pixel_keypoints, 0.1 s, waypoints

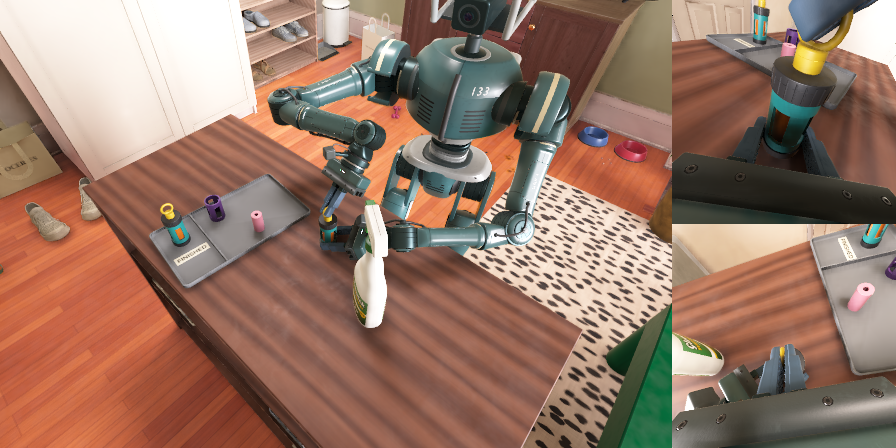R -23 -34 931, -49 83 25, -68 -55 49, 5. L -20 40 1015, -89 3 45, 30 -70 64, 46. Base. Camera 800, 0 -67 -75

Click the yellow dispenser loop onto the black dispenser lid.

R514415499492480503488474499 L533523507495512504489536510 B500500500
